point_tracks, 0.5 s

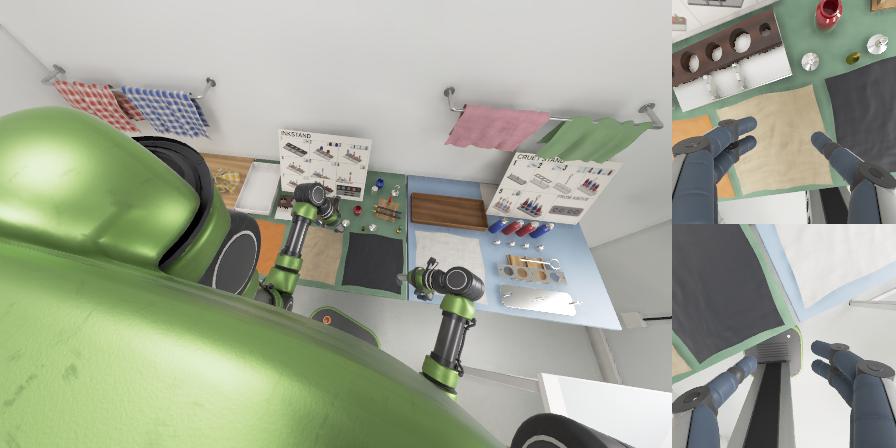R 262 225 784, 0 46 89, 87 43 -22, 59, tips 0 -39 146, 12 37 147, -12 37 147. L -31 6 897, -5 28 96, 87 49 -9, 59, tips 0 38 146, 12 -37 147, -12 -37 147. Base. Head 30 63. Camera 959, 0 -46 -89
0: (421.9, 279.2, 0.677)
1: (399.4, 281.7, 0.792)
2: (420.8, 293.0, 0.775)
3: (0.000, -0.039, 0.146)
4: (0.012, 0.037, 0.147)
5: (-0.012, 0.037, 0.147)
10: (328.0, 215.3, 0.782)
11: (335.8, 229.4, 0.894)
12: (318.8, 219.8, 0.901)
13: (0.000, 0.038, 0.146)
14: (0.012, -0.037, 0.147)
15: (-0.012, -0.037, 0.147)
base: (0.000, 0.000, 0.000)
head: (0.524, 1.093)

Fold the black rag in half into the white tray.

0: (401.1, 272.3, 0.724)
1: (382.1, 277.6, 0.836)
2: (403.3, 284.3, 0.824)
3: (0.000, -0.039, 0.145)
4: (0.012, 0.038, 0.147)
5: (-0.012, 0.038, 0.147)
10: (353.8, 216.6, 0.818)
11: (359.6, 231.3, 0.925)
12: (341.3, 225.5, 0.932)
13: (0.000, 0.039, 0.145)
14: (0.012, -0.038, 0.146)
15: (-0.012, -0.038, 0.146)
